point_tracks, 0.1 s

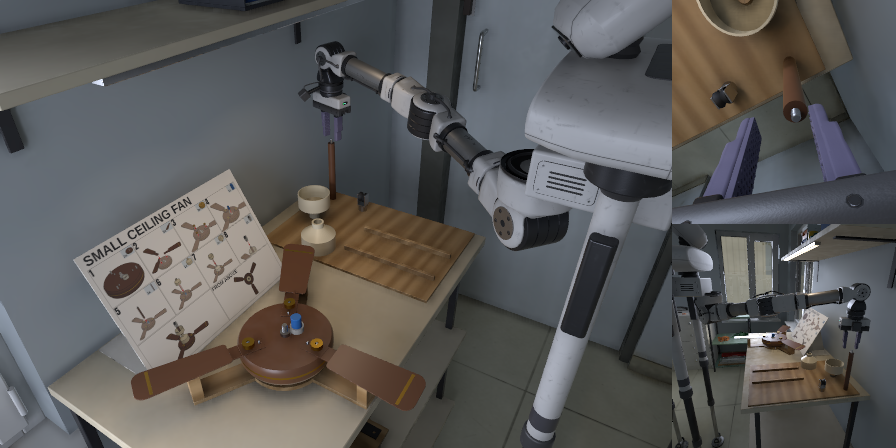R -11 -262 1478, 2 83 55, -67 -40 62, 39. Base. Camera 1624, -2 -84 -55
0: (330.2, 92.5, 1.412)
1: (338.0, 135.7, 1.460)
2: (324.6, 130.0, 1.496)
base: (0.000, 0.000, 0.000)

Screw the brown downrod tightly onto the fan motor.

0: (329.4, 97.5, 1.426)
1: (337.1, 140.1, 1.474)
2: (323.9, 134.3, 1.511)
